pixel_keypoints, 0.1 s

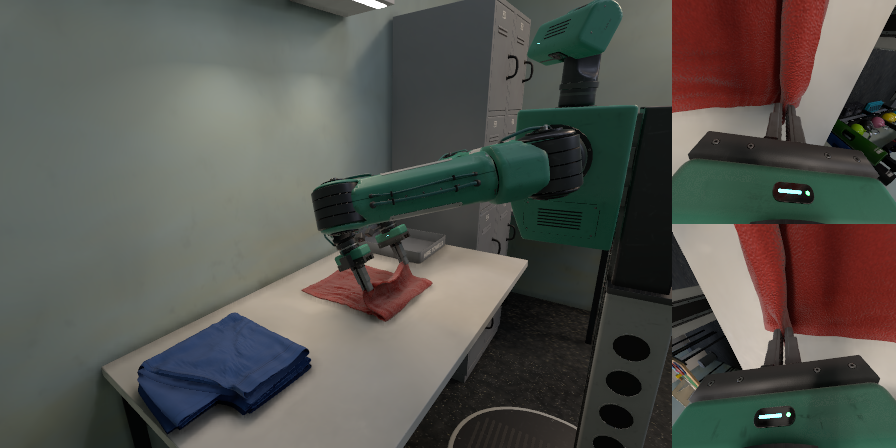R 237 132 1246, 41 91 -5, -66 34 67, 4. L 93 190 1067, 42 91 -5, 66 -33 -67, 7. Base. Camera 572, -4 -96 -29

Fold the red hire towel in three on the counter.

R548512511564556512561558506 L509544512531594507523598512 B500500500
